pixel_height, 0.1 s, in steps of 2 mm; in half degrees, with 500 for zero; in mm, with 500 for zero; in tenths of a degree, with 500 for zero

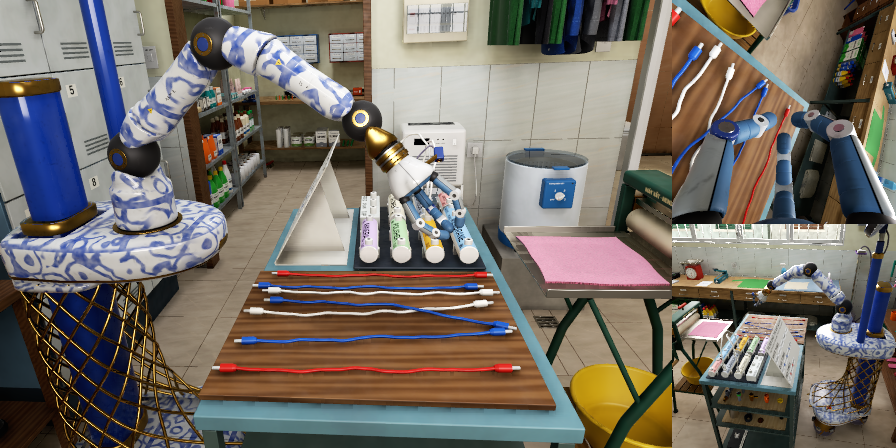R 195 323 777, 60 73 -32, -8 -35 -94, 21, tips 0 -18 146, 16 9 146, -16 9 147. Base. Camera 1345, -1 37 93, 100 4 0

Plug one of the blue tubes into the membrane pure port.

R460252481500499498501t500500500i500501500m500500500
